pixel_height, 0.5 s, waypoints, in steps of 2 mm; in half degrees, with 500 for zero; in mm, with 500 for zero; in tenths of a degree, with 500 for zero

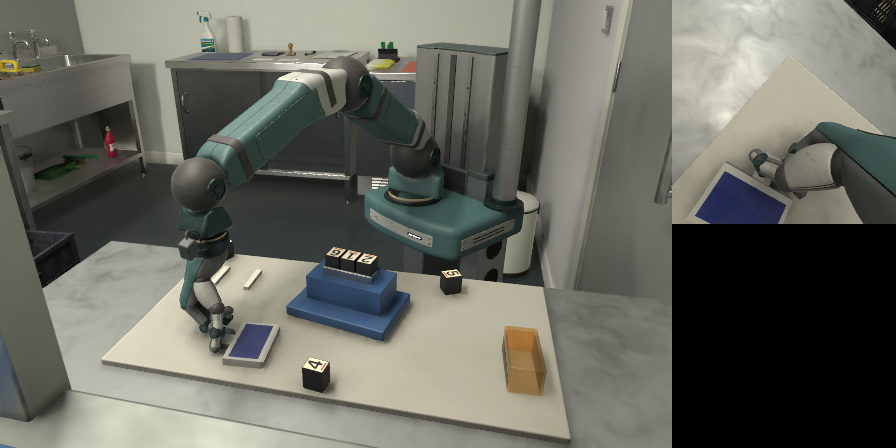R -170 485 667, 56 80 -21, -75 60 28, 0, tips 58 47 113, 20 43 117, 6 33 87. Base. Camera 1321, -1 41 91, 100 2 0

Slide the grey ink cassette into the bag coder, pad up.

R230328422500500500500t490512499i500500502m500500500 B500500500
